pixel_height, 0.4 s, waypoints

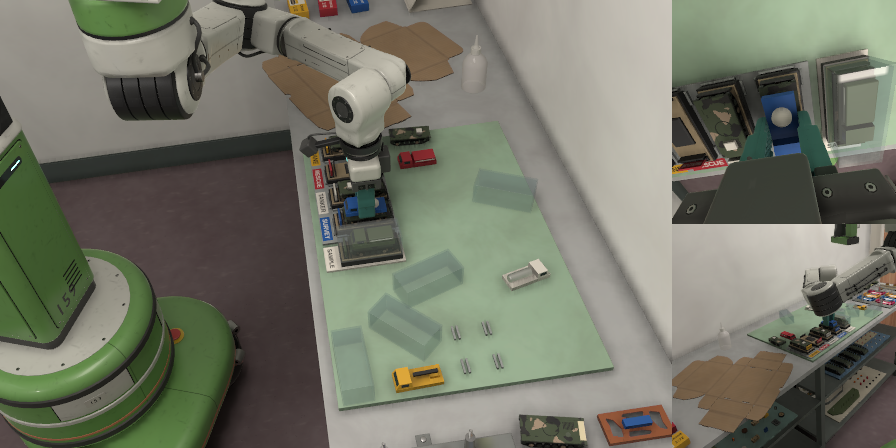R -16 871 909, 0 100 0, 12 0 -99, 31. Base. Camera 935, -6 71 70, 100 8 0

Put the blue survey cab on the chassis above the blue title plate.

R364200070501500501492 B500500500
